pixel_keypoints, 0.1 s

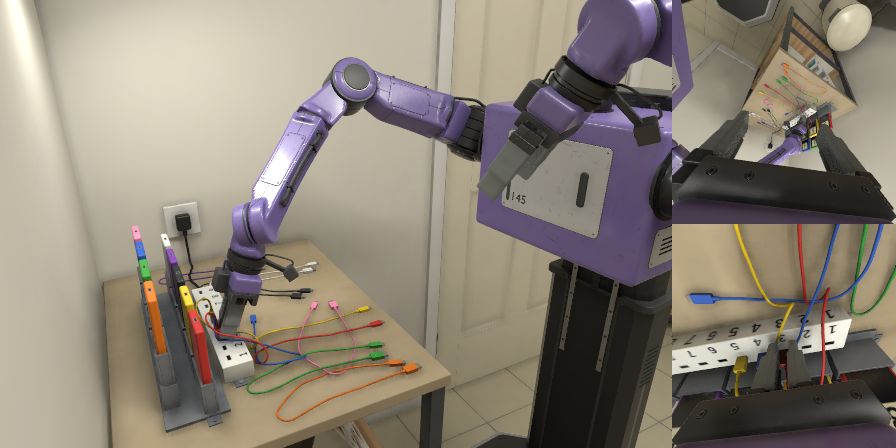R -203 193 905, -30 93 22, 42 33 -85, 15. L 222 -62 630, -36 69 63, -65 30 -70, 94. Base. Camera 1343, -3 -93 -37

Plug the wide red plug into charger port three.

R405572503387655495390663509 L729311499650445500685414499 B500500500
